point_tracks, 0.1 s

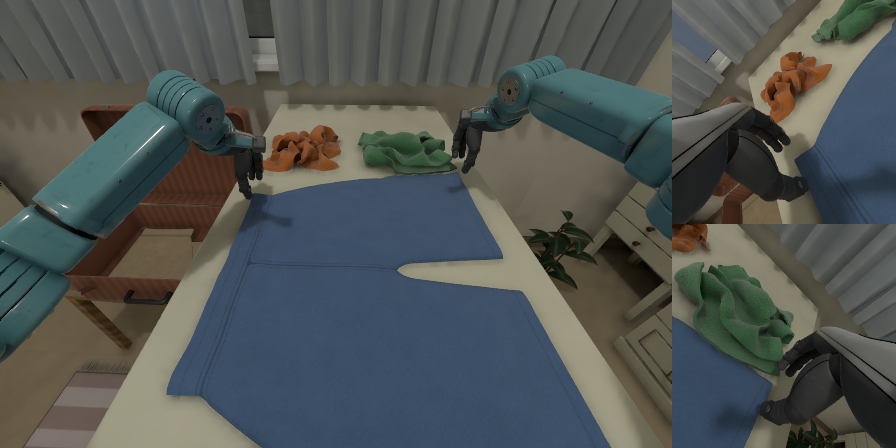R 290 -148 645, 0 72 69, 4 -69 72, 47, tips 15 16 124, 21 77 126, 4 78 125. L -171 -83 572, 0 72 69, -4 69 -72, 48, tips 15 -15 124, 21 -78 125, 4 -79 125. Base. Head -5 41. Camera 1149, 0 -76 -65
0: (479.3, 106.2, 0.562)
1: (465.2, 166.8, 0.621)
2: (456.8, 151.5, 0.670)
3: (0.015, 0.016, 0.124)
4: (0.021, 0.077, 0.126)
5: (0.004, 0.078, 0.125)
10: (236.7, 125.8, 0.489)
11: (246.7, 192.6, 0.548)
12: (255.3, 172.9, 0.597)
13: (0.015, -0.015, 0.124)
14: (0.021, -0.078, 0.125)
15: (0.004, -0.079, 0.125)
base: (0.000, 0.000, 0.000)
head: (-0.088, 0.714)

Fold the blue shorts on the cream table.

0: (478.1, 110.0, 0.564)
1: (464.1, 170.1, 0.623)
2: (455.8, 154.5, 0.672)
3: (0.015, 0.015, 0.125)
4: (0.021, 0.078, 0.126)
5: (0.003, 0.078, 0.125)
10: (239.1, 128.6, 0.492)
11: (248.7, 194.6, 0.551)
12: (257.1, 175.0, 0.600)
13: (0.015, -0.016, 0.125)
